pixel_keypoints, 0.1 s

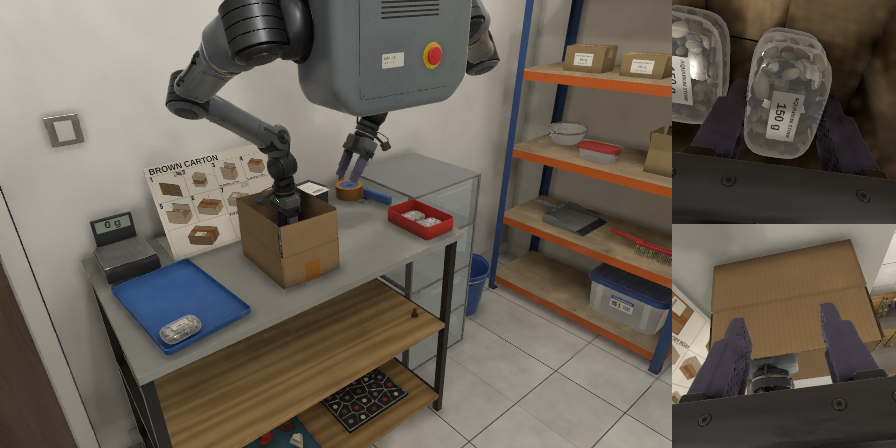R 35 -149 1406, -40 91 10, 59 34 -73, 57. L -148 21 1408, 3 90 44, -59 -34 73, 55. Base. Camera 714, -3 -90 -44

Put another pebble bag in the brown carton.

R526372500 L448455500444501504459516496 B500500500
